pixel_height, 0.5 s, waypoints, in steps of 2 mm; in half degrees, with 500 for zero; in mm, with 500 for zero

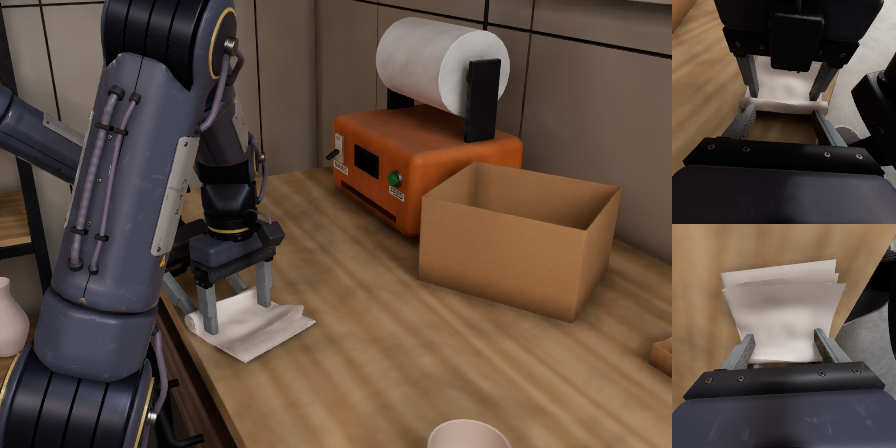R -139 489 829, 1 100 0, -67 0 -74, 86. L -176 486 861, 63 53 -56, -67 0 -75, 80. Camera 1383, 0 40 92, 100 0 0

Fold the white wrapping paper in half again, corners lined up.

R241288466501500501501 L215297448500500500499
